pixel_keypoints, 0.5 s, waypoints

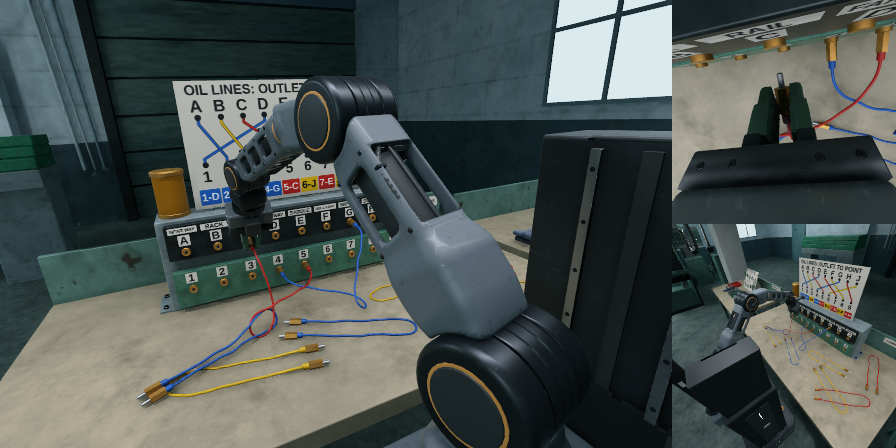R -202 40 810, -12 75 64, 92 -16 36, 15. Base. Camera 452, -5 -95 -30

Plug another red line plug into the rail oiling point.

R411465516409525518418523512
